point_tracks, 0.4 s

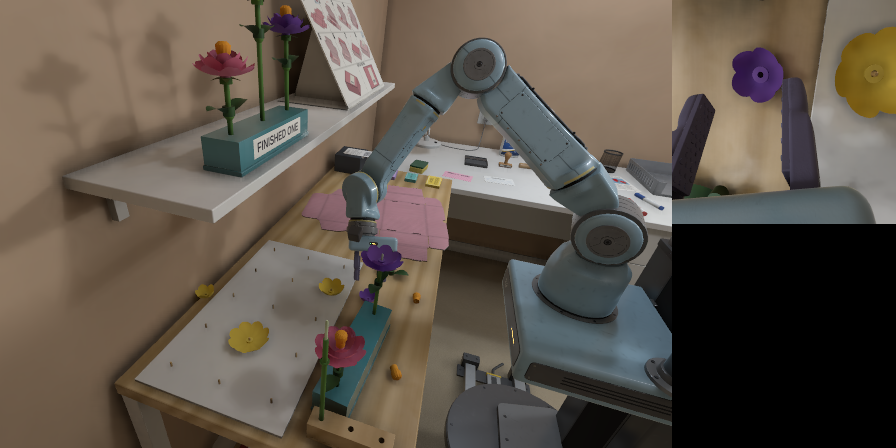R 52 113 786, -6 99 -10, -100 -6 0, 46. Base. Camera 535, 6 -87 -50
0: (361.6, 220.1, 0.798)
1: (373.5, 275.0, 0.786)
2: (343.5, 273.0, 0.786)
base: (0.000, 0.000, 0.000)

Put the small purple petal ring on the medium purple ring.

0: (361.8, 221.3, 0.798)
1: (373.6, 276.2, 0.786)
2: (343.7, 274.3, 0.786)
